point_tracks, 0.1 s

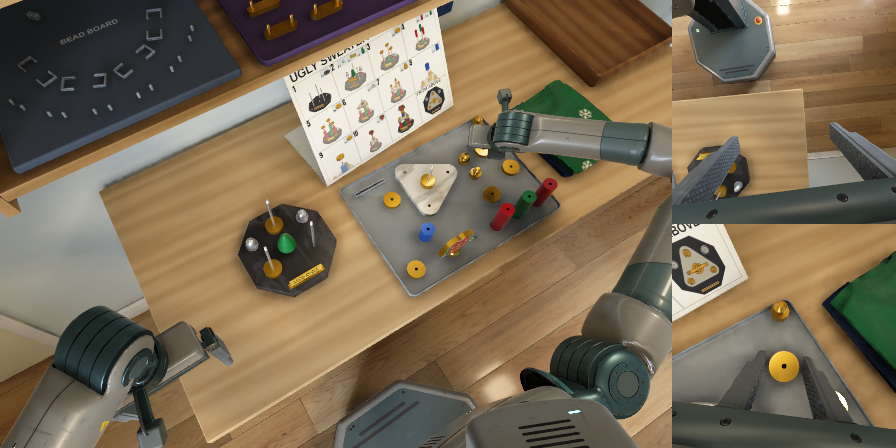R 375 -196 1226, 7 -3 100, 99 12 -7, 52. L -224 234 711, 1 42 91, -84 50 -23, 128. Base. Camera 1054, -1 -42 -91
0: (495.0, 139.2, 1.107)
1: (468.5, 144.1, 1.229)
2: (497.0, 147.3, 1.224)
10: (154.1, 370.3, 0.603)
11: (135.8, 412.0, 0.694)
12: (227.1, 354.1, 0.728)
base: (0.000, 0.000, 0.000)

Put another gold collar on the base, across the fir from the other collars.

0: (495.2, 139.1, 1.107)
1: (478.3, 145.2, 1.227)
2: (487.5, 146.2, 1.226)
10: (154.0, 370.3, 0.603)
11: (135.7, 412.0, 0.695)
12: (227.0, 354.1, 0.728)
